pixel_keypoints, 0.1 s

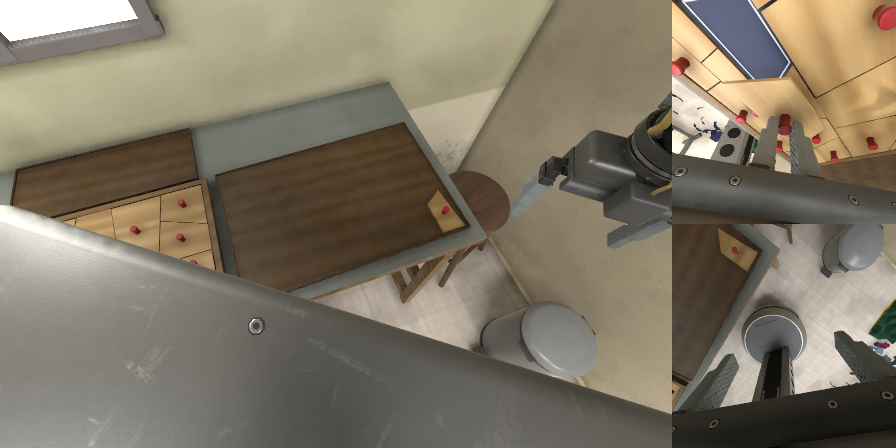R 295 -3 385, 0 46 89, 93 33 -17, 110. L -494 114 591, 36 58 73, 45 -80 40, 15. Base. Camera 667, 0 -46 -89

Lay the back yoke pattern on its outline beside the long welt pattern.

R817405499 L152560496230594495218614499 B500500500
